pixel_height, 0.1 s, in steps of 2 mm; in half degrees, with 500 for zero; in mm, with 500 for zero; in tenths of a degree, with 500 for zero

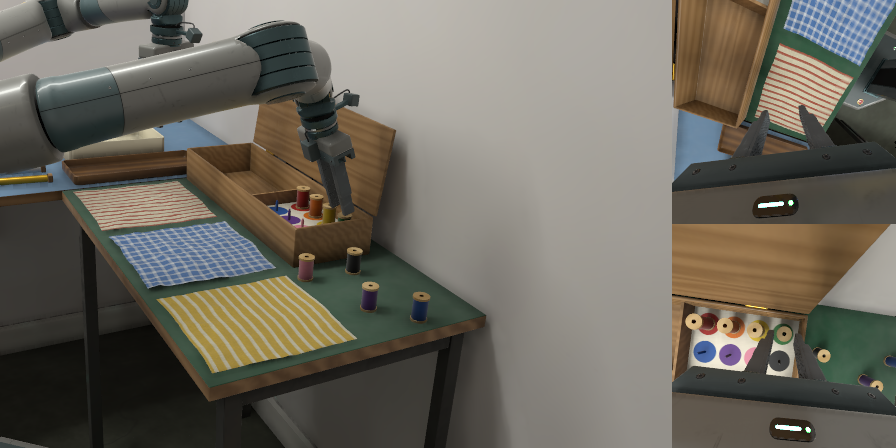R 52 520 1413, 30 94 18, 52 0 -85, 37. L -340 428 1623, 0 100 0, -48 0 -88, 54. Base. Camera 1382, 3 37 93, 100 -8 0

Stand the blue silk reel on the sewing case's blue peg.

R341202433 L166118477 B500500500
